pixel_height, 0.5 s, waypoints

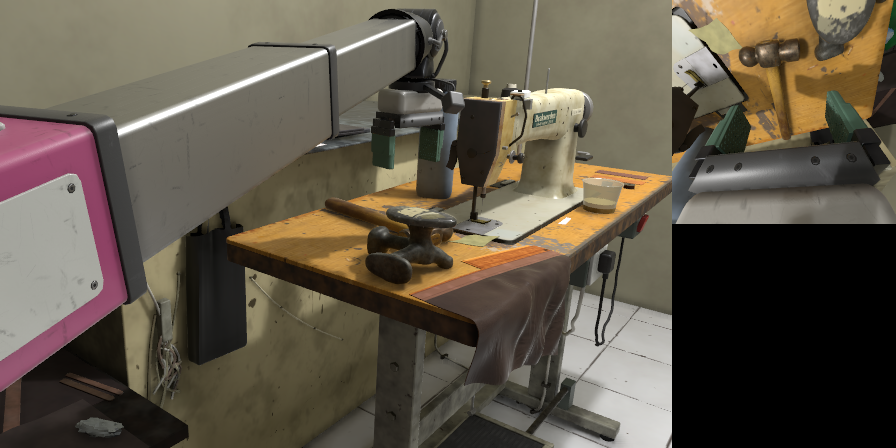R 116 176 946, 0 100 1, -77 0 -64, 94. Camera 319, 1 29 96, 100 -2 0

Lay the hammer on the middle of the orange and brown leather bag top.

R414175108500506500500
